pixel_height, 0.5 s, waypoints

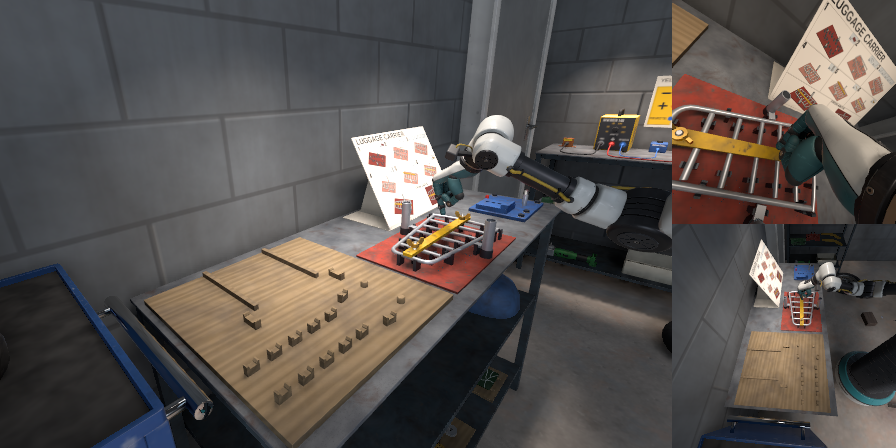R 272 290 842, 0 100 1, -50 0 87, 0, tips 21 44 80, 17 48 125, 6 43 74, -10 41 66, -22 38 60. Base. Camera 393, -1 36 93, 100 2 0

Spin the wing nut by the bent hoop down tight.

R416223095500430500500t500500500i500500500m500500500r500500500l500500500 B500500500
